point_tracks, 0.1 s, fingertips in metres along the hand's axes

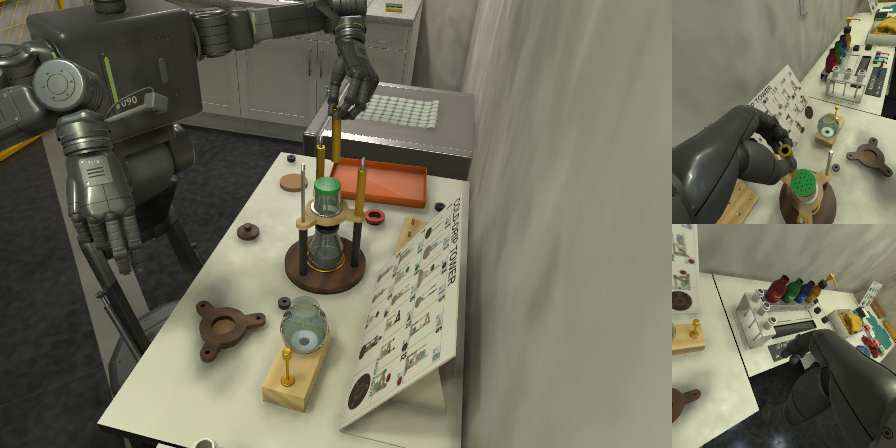R -298 31 697, -4 79 61, 45 56 -69, 69, tips 16 5 124, 21 90 125, 4 89 125, -10 40 66, -21 39 60. L 1 -220 948, -38 87 32, -58 -49 65, 10, tips 16 -37 125, 22 -62 123, 5 -62 121, -10 -40 66, -21 -39 60. Base. Camera 803, 4 -79 -61
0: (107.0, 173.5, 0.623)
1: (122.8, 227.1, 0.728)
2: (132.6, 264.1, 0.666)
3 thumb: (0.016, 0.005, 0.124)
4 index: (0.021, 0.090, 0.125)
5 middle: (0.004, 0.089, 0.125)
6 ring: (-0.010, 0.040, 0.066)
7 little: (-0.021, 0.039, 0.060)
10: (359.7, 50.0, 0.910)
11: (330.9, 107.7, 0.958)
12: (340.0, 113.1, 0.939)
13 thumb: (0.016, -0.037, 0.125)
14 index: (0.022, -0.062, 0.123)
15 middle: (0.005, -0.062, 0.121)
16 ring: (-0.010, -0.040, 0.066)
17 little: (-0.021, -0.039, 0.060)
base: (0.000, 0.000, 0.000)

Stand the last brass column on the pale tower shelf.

0: (106.9, 173.5, 0.623)
1: (122.8, 227.2, 0.728)
2: (132.6, 264.1, 0.666)
3 thumb: (0.015, 0.005, 0.124)
5 middle: (0.004, 0.089, 0.126)
10: (341.3, 44.4, 0.872)
11: (314.2, 105.8, 0.917)
12: (320.2, 109.4, 0.904)
13 thumb: (0.016, -0.053, 0.119)
14 index: (0.022, -0.055, 0.121)
15 middle: (0.004, -0.054, 0.118)
17 little: (-0.022, -0.039, 0.060)
